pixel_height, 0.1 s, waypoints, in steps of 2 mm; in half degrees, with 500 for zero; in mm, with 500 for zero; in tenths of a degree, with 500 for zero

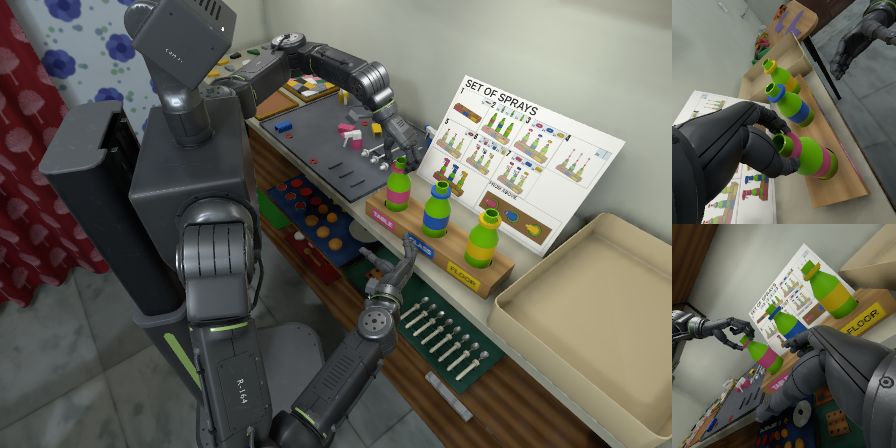R 80 632 560, -34 0 94, 94 0 34, 81, tips 13 -10 103, 18 89 104, 3 90 105, -11 90 102, -24 88 86. L 126 573 760, 1 100 0, -79 0 62, 34, tips 12 -18 104, 20 -63 105, 5 -67 105, -8 -36 47, -18 -35 43. Base. Camera 1569, -3 71 70, 100 4 0

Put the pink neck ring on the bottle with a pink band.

R384243468500499500500t500500500i500500500 L398164498500499500503t500502500i500498500m500498500r500501501l500500500 B500500500
